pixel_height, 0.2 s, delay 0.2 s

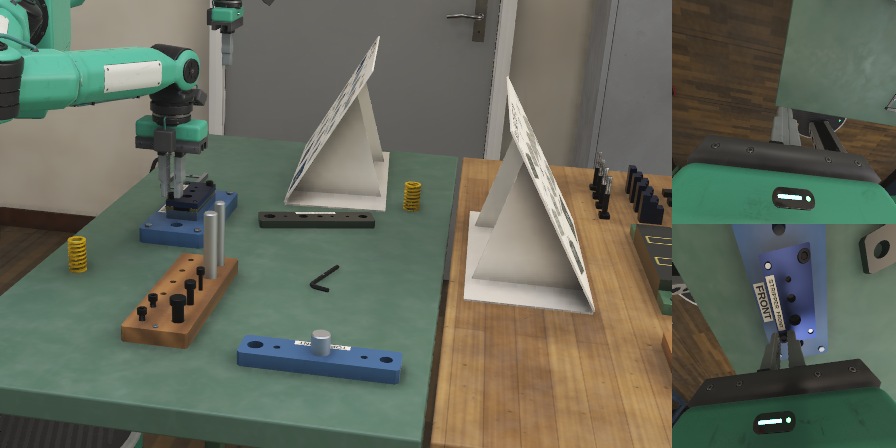R -252 508 1556, 0 100 0, 98 0 -17, 11. L -229 400 2201, 0 100 0, -14 0 -99, 0. Base. Camera 582, 2 34 94, 100 -5 0

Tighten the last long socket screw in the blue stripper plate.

R171189073500510500515 L226059182500500500500
